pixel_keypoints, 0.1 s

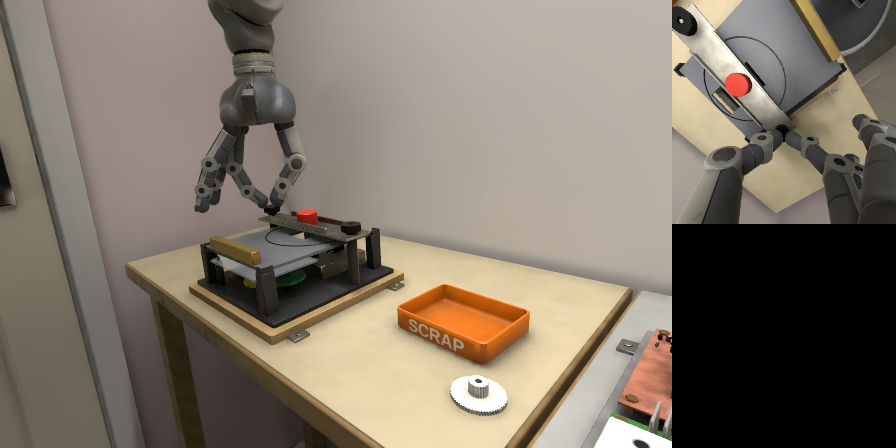R -108 -50 630, 7 97 25, -100 7 0, 2, tips 0 -14 176, 30 97 175, 0 12 178, -30 97 175. Camera 1028, -7 -97 -25

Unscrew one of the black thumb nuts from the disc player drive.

R423337497438452503427454492t500506498m500491497r500500500
